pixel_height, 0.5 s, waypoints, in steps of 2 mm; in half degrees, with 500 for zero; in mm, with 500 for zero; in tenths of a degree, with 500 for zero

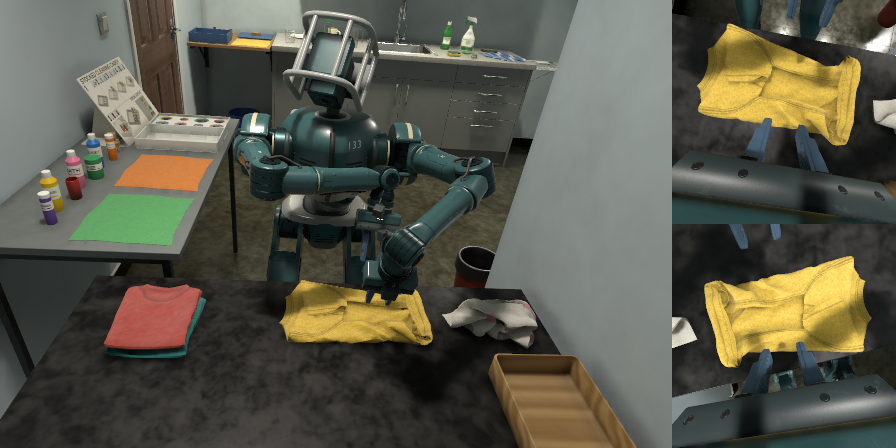R 145 666 936, -8 92 -38, -100 -9 -3, 34. L 149 663 772, -9 93 36, 100 9 2, 34. Base. Camera 1540, 4 52 85, 100 -8 0

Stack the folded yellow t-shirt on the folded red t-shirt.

R371257437 L378297439 B500487500
